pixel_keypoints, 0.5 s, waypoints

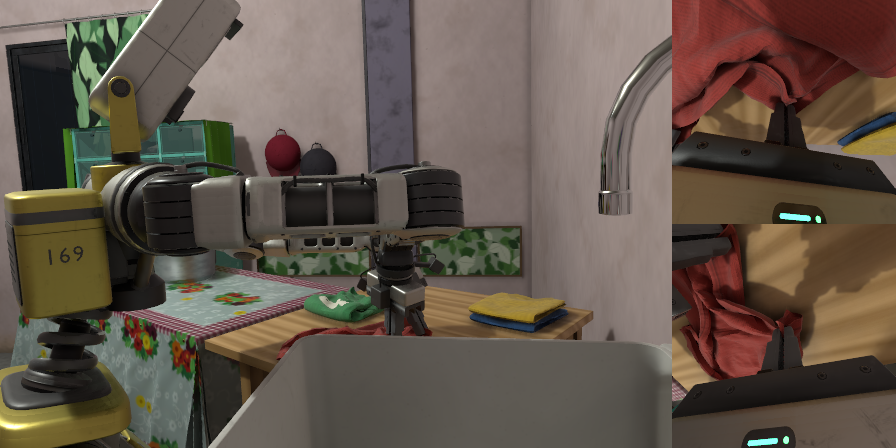R 109 213 1029, 2 94 34, 56 27 -78, 4. L 179 221 1153, 42 90 -11, 69 -24 68, 3. Base. Camera 400, -5 -99 -12

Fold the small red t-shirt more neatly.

R558577500551657503561667499 L562578495591650498587655501 B500500500
